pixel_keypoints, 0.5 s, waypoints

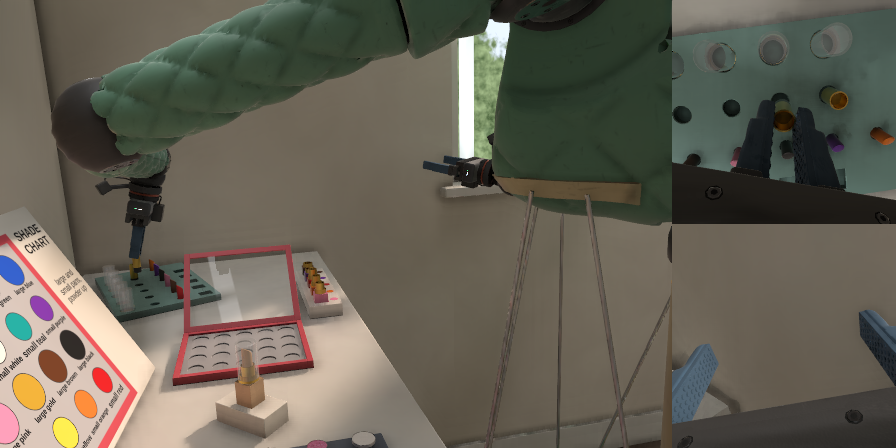R 270 -162 1443, -80 -25 54, 59 -21 78, 110. L -444 61 1213, -20 97 15, -18 -19 97, 16. Base. Camera 1155, -5 -98 -20

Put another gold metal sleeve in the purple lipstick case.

R643420500 L307446497301523494298527499 B500500500
